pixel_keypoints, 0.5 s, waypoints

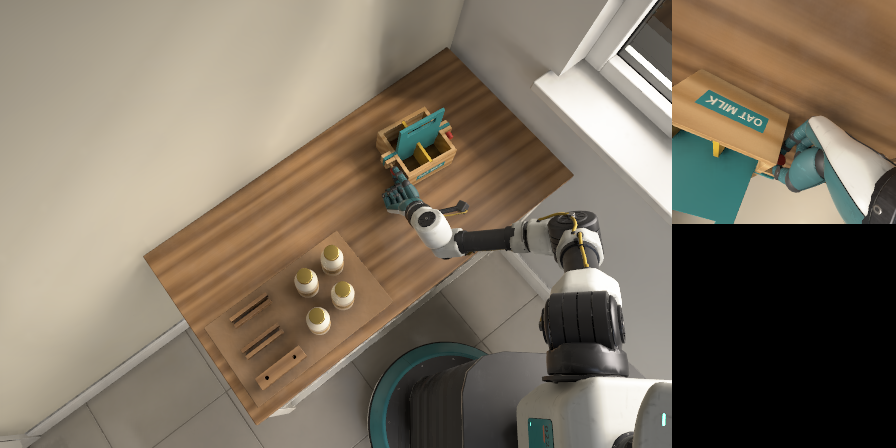R 155 -131 1417, -39 -88 28, -9 34 94, 4, tips 15 32 124, 18 59 125, 7 44 67, -9 40 60, -20 37 57. Base. Camera 2170, -2 -31 -95

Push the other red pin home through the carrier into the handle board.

R575479502556417505555421500t502517495i501483493m500500500r500500500l501500500 B500500500
